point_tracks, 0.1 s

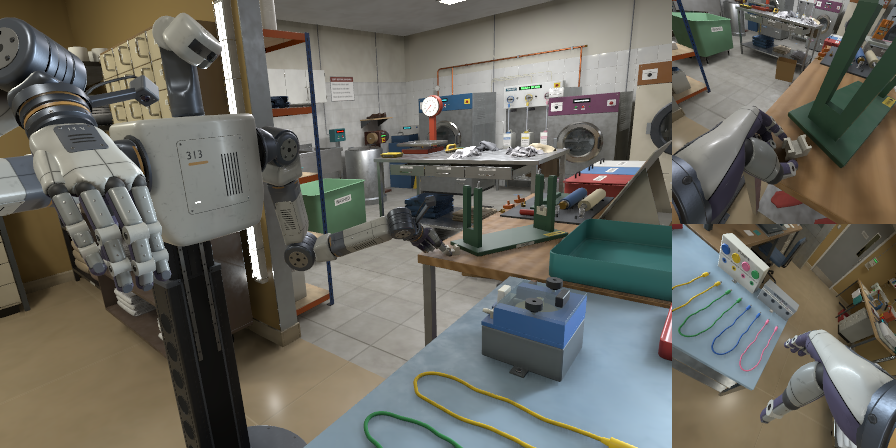R -206 35 403, 8 96 25, 73 11 -67, 96, tips 15 -12 123, 21 106 124, 4 106 125, -13 107 122, -28 104 102. L 344 81 1262, 77 62 15, -2 26 -96, 21, tips 15 -22 124, 15 -72 126, 6 -43 74, -10 -40 66, -22 -39 60. Base. Camera 444, -8 -96 -26
0: (100.8, 136.2, 0.373)
1: (107.7, 249.3, 0.442)
2: (153.8, 269.4, 0.365)
3: (0.015, -0.012, 0.123)
4: (0.021, 0.106, 0.124)
5: (0.004, 0.106, 0.125)
6: (-0.013, 0.107, 0.122)
7: (-0.028, 0.104, 0.102)
10: (416.7, 225.0, 1.244)
11: (446.6, 251.0, 1.242)
12: (443.5, 246.7, 1.281)
13: (0.015, -0.022, 0.124)
14: (0.015, -0.072, 0.126)
15: (0.006, -0.043, 0.074)
16: (-0.010, -0.040, 0.066)
17: (-0.022, -0.039, 0.060)
base: (0.000, 0.000, 0.000)

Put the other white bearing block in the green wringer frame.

10: (416.7, 225.0, 1.244)
11: (446.4, 250.7, 1.245)
12: (443.7, 247.0, 1.279)
13: (0.015, -0.025, 0.124)
14: (0.015, -0.066, 0.126)
15: (0.006, -0.044, 0.075)
16: (-0.010, -0.040, 0.065)
17: (-0.021, -0.039, 0.060)
